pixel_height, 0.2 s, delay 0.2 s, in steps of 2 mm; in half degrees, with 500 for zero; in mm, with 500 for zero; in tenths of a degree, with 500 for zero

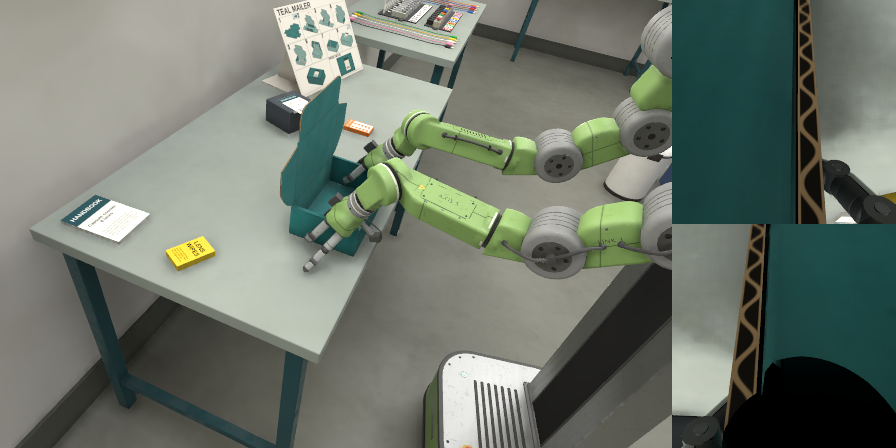R 135 688 984, -52 82 21, -38 0 -93, 126, tips 18 -98 132, 18 100 130, -18 12 140, -18 -9 144. L 52 692 758, -47 85 24, -41 2 -91, 126, tips 18 101 130, 18 -107 124, -18 -4 145, -18 16 142. Base. Camera 1506, 9 65 76, 99 -13 0

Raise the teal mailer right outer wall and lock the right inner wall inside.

R347183405501500500500t500500500i500500500m500491497r500511496 L315238401501499502500i500500500m500512495r500487496 B500500500
